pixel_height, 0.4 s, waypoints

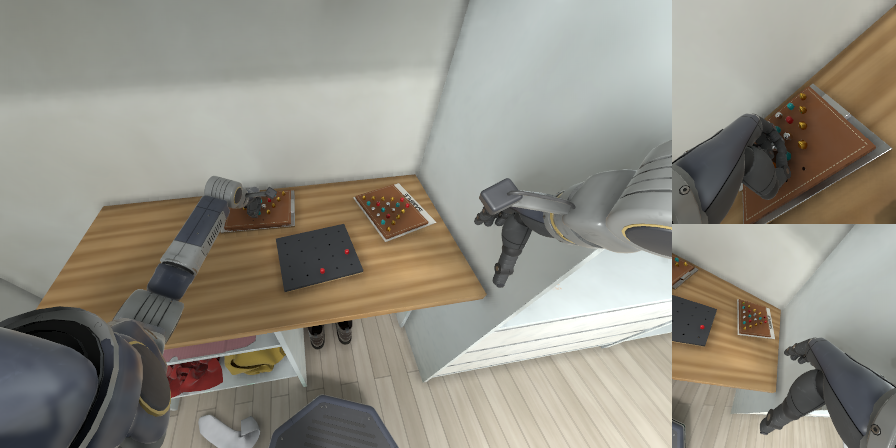R 245 323 240, -1 100 0, 18 0 98, 96, tips 15 -12 123, 21 106 124, 4 106 125, -13 107 122, -28 104 102. L -261 599 583, 0 100 5, 7 5 -100, 0, tips 16 -43 103, 20 -52 105, 6 -44 66, -10 -41 58, -21 -40 53. Base. Camera 621, 0 75 66, 100 0 0

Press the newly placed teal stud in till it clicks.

R487243297500500500500 L257213019495499500500t502505502i499495501m500501506r500500504l500501502 B500500500
